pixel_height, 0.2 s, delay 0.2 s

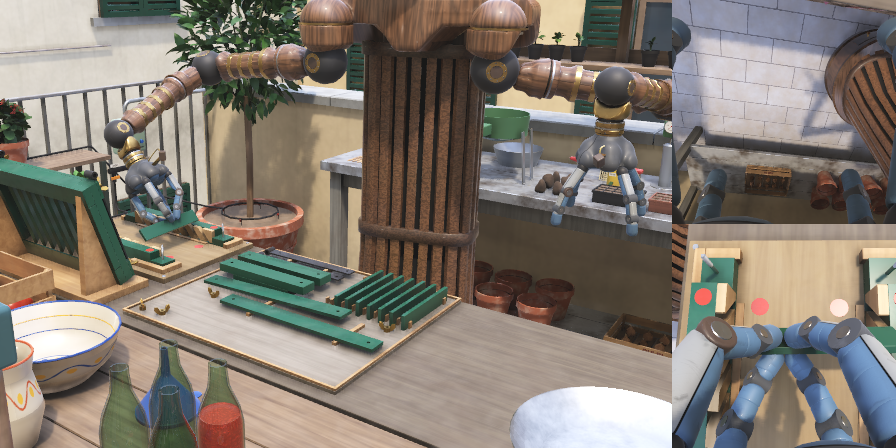R -460 631 1991, 54 77 -33, -84 48 -26, 12, tips 0 -16 178, 15 -1 177, -1 16 177, -15 2 178. L 591 484 1584, 0 100 0, -95 0 -31, 195, tips 0 110 179, 110 0 179, 0 -110 179, -110 0 179. Base. Camera 728, 0 31 95, 100 -1 0

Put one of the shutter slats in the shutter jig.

R172219091500500500488t499508495i492508496m508491495r510491494 L598213244500500500500 B500500500
